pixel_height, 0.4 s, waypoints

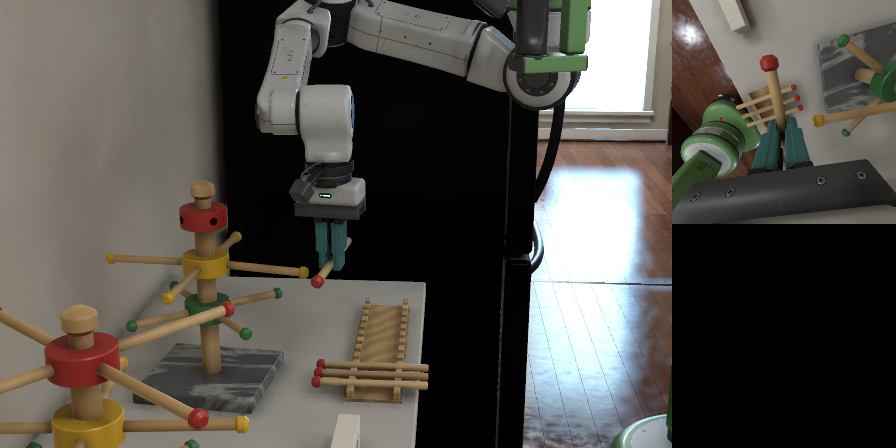R -11 448 1355, 1 100 5, -96 0 27, 11. Base. Camera 671, 0 28 96, 100 1 0

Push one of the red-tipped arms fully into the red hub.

R281240266497429499490 B500500500
